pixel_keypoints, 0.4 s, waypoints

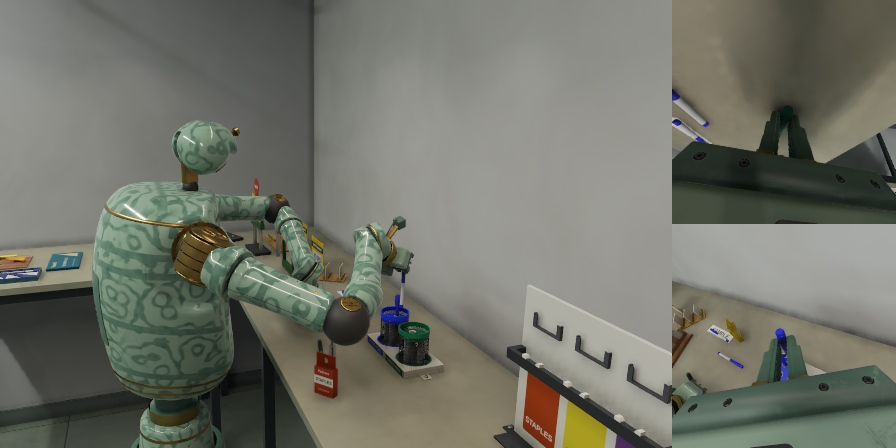R 175 116 1480, 45 36 82, 84 15 -53, 10. L -101 284 1713, -11 73 68, -98 4 -20, 13. Base. Camera 1540, 1 -97 -23

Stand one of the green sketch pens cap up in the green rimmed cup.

R547559508561578507568581509 L470599501463637501470636500 B500500500
